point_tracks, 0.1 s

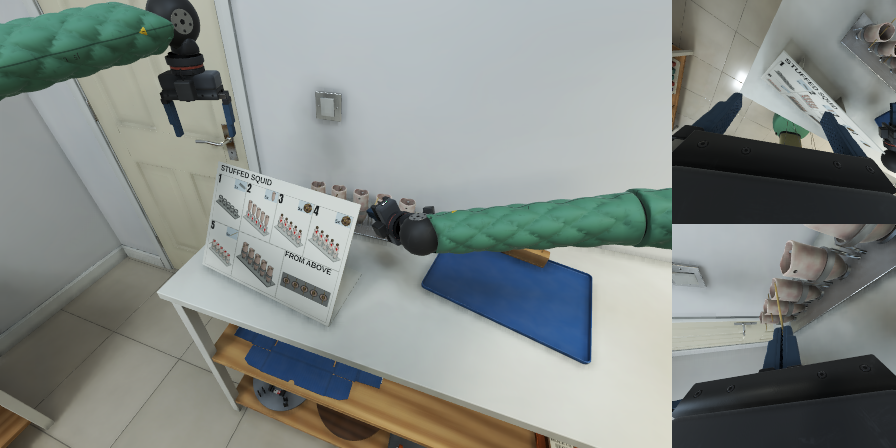R 99 -31 800, -38 -25 89, 47 78 42, 1. L -298 -213 673, 0 78 63, 100 0 0, 110. Base. Camera 635, 0 -77 -63
0: (396.2, 222.8, 0.693)
1: (369.8, 208.6, 0.796)
2: (373.1, 214.8, 0.805)
10: (187.9, 71.8, 0.597)
11: (232.9, 129.6, 0.673)
12: (175.9, 129.6, 0.673)
base: (0.000, 0.000, 0.000)

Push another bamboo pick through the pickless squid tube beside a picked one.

0: (376.9, 226.4, 0.714)
1: (353.8, 212.3, 0.817)
2: (356.9, 217.9, 0.825)
10: (187.3, 72.3, 0.599)
11: (232.3, 129.9, 0.674)
12: (175.5, 129.8, 0.674)
